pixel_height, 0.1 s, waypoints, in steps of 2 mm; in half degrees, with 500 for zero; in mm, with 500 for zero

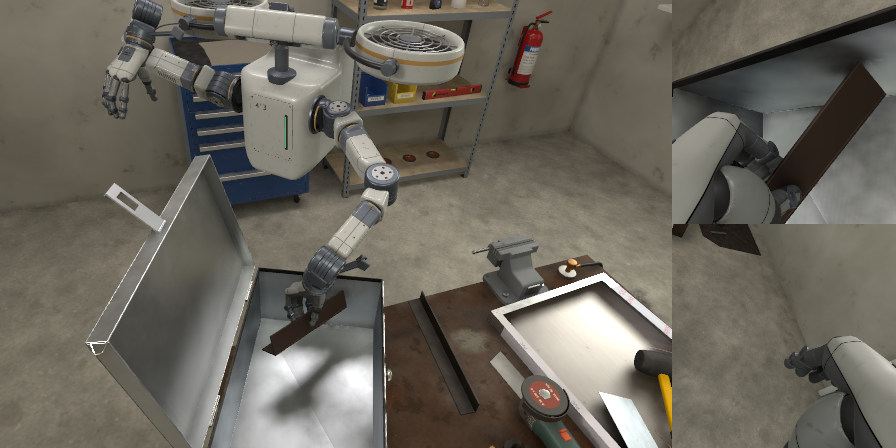R -463 525 1086, 0 100 0, -41 0 -91, 96, tips 15 -12 123, 21 106 124, 4 106 125, -13 107 122, -28 104 102. L -3 862 703, 5 95 -31, 47 -29 -83, 0, tips 17 -43 123, 21 -56 127, 3 -52 124, -12 -48 121, -27 -48 109. Camera 1815, 4 63 78, 100 -7 0

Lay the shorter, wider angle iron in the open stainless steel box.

R137104645 L309332453500503500500t499467481i498533482m502509495r501505497
